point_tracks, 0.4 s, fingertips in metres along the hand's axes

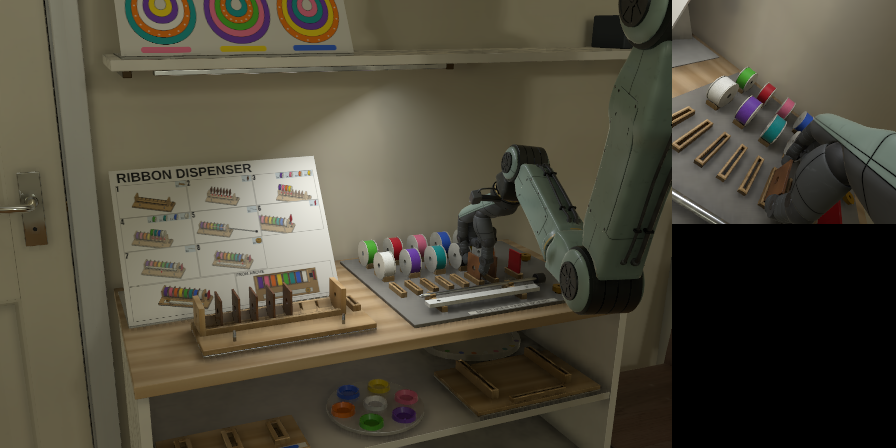R 295 79 1476, 0 96 28, -35 -26 90, 28, tips 19 23 149, 19 88 150, 8 53 85, -13 49 75. Base. Camera 542, 0 -96 -28
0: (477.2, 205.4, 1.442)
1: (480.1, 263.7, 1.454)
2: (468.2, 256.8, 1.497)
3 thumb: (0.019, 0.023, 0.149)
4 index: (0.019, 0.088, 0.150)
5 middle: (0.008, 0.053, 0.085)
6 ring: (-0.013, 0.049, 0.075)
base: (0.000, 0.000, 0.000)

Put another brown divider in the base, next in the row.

0: (475.4, 184.0, 1.426)
1: (476.5, 242.2, 1.444)
2: (468.2, 237.7, 1.474)
3 thumb: (0.020, 0.036, 0.147)
4 index: (0.021, 0.076, 0.148)
5 middle: (0.008, 0.053, 0.080)
6 ring: (-0.013, 0.049, 0.071)
base: (0.000, 0.000, -0.001)
